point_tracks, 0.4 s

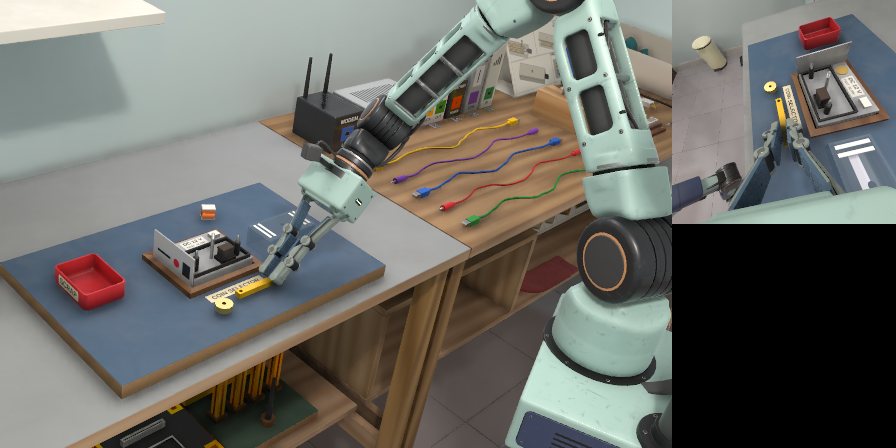R -90 66 1260, -60 80 -10, -70 -46 55, 10. Camera 757, 15 -85 -50
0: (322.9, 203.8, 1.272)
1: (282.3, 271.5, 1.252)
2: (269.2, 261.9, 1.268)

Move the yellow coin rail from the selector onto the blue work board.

0: (322.2, 205.7, 1.274)
1: (279.8, 271.8, 1.257)
2: (270.9, 265.3, 1.268)
